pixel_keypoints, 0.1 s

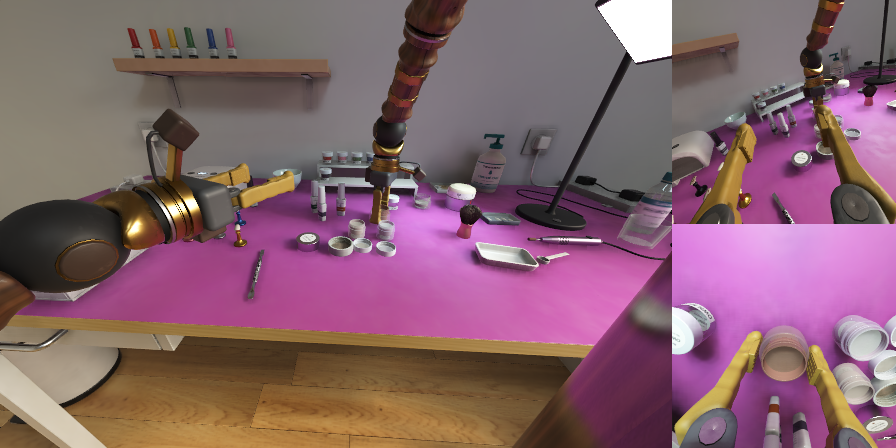R 119 -29 608, -1 88 47, -46 41 -79, 53. L -113 -69 341, 47 -41 78, 88 23 -41, 76. Camera 282, 1 -88 -47

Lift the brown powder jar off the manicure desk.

R550389461547455461540466468 L347472498450438498403425498
